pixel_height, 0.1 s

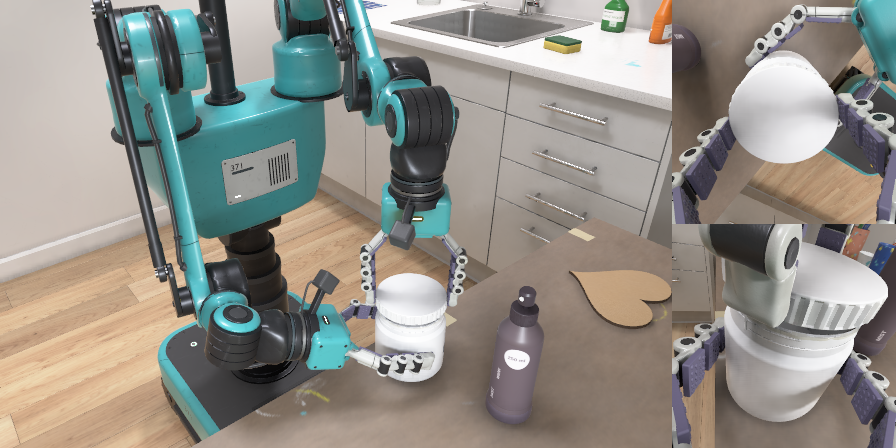R 89 561 626, 92 27 29, 30 0 -96, 97. L 88 489 627, 0 100 0, -100 0 10, 97. Camera 608, -2 51 86, 100 3 0

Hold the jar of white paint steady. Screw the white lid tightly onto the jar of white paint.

R409334047500500500483 L410298112500500500489
